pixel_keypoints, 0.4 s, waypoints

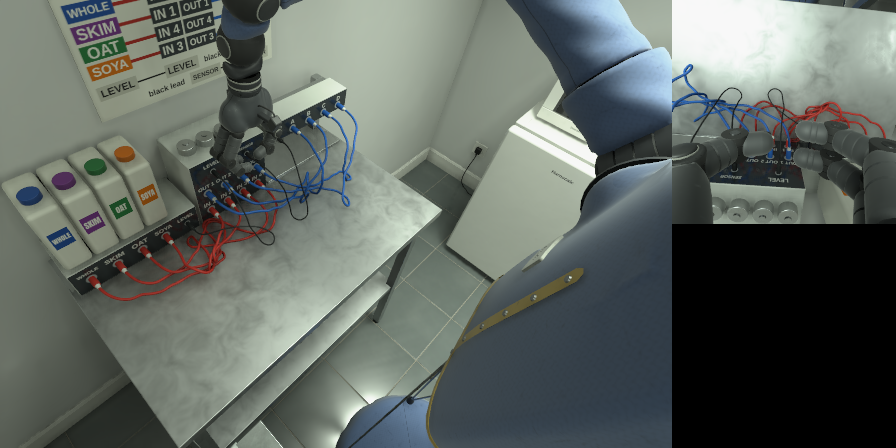R -184 -134 834, -11 63 77, -67 53 -52, 20, tips 0 -22 159, 15 21 160, -15 21 160. Base. Camera 898, 10 -63 -77

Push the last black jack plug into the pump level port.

R411337498421401496408412500t500500500i500500500m500500500 B500500500
